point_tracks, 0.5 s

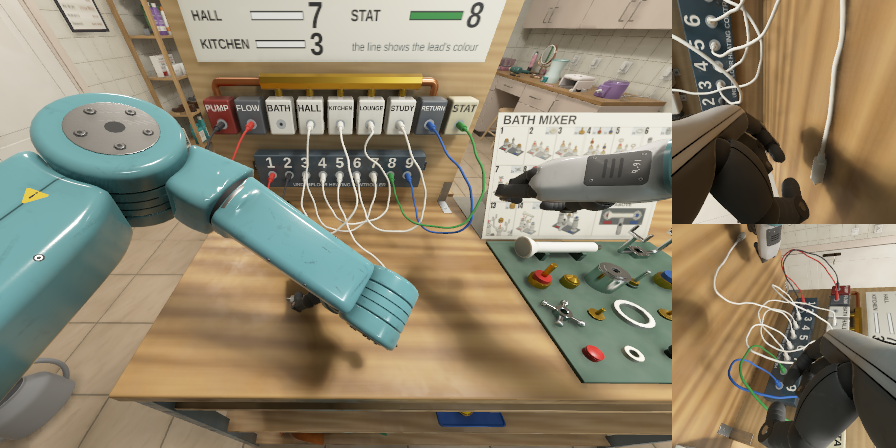R 291 -33 341, 23 14 96, -94 -23 26, 12, tips 18 28 107, 17 66 108, 6 43 74. L -77 123 426, -71 50 50, -4 68 -73, 12, tips 17 -28 107, 18 -66 107, 6 -44 74. Base. Head 0 41. Camera 413, 0 -75 -66
0: (597.1, 173.9, 0.225)
1: (538.7, 203.5, 0.337)
2: (514.3, 199.1, 0.345)
3: (0.018, 0.028, 0.107)
4: (0.017, 0.066, 0.108)
5: (0.006, 0.043, 0.074)
10: (340.0, 261.5, 0.366)
11: (293.1, 295.0, 0.415)
12: (296.0, 280.1, 0.438)
13: (0.017, -0.028, 0.107)
14: (0.018, -0.066, 0.107)
15: (0.006, -0.044, 0.074)
base: (0.000, 0.000, 0.000)
head: (0.001, 0.722)

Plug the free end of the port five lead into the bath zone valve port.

0: (596.5, 173.9, 0.226)
1: (538.5, 203.5, 0.337)
2: (514.1, 199.2, 0.345)
10: (338.4, 269.5, 0.385)
11: (294.1, 302.9, 0.430)
12: (296.1, 288.0, 0.454)
13: (0.017, -0.027, 0.107)
